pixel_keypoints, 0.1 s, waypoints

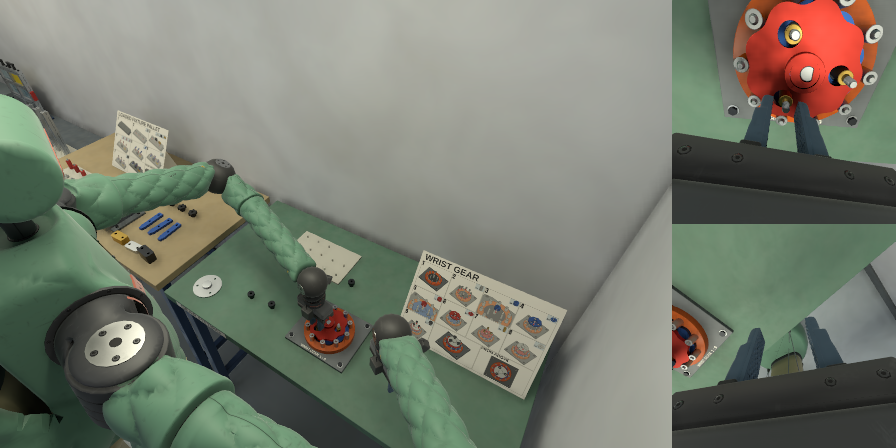R 130 400 1010, 2 74 67, 41 60 -68, 48. L -61 321 1254, 3 74 67, 75 43 -51, 26. Base. Camera 1159, -3 -74 -67

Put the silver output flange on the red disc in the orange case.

R552692500543711500555745500 L470599492480644488464626497 B500500499
